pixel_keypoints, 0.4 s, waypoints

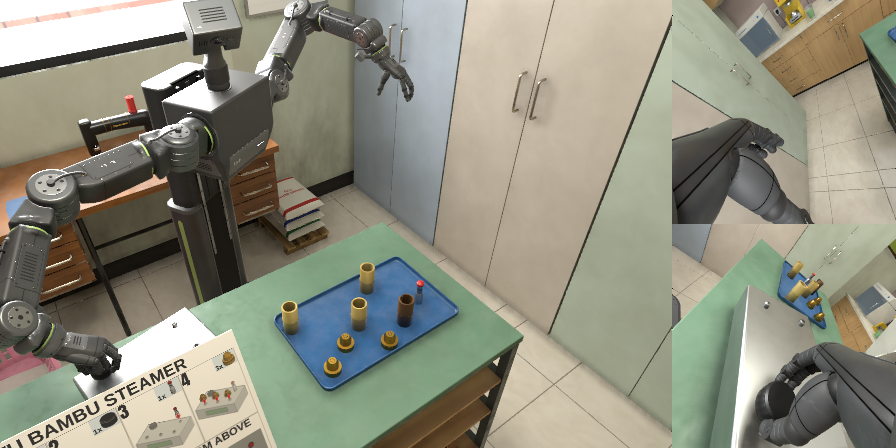R -480 293 991, 2 79 62, 97 -16 18, 37, tips 12 13 105, 20 64 106, 5 62 106, -8 34 55, -18 33 50. L 181 -407 1536, 2 79 62, -89 -27 36, 81, tips 13 10 103, 18 -89 104, 3 -90 105, -11 -90 102, -24 -88 86. Base. Camera 929, -2 -79 -62

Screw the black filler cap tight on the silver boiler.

R246656500257707514275719487t500502499i500493500m500495499r500500500l500500500 L558251500 B500500500
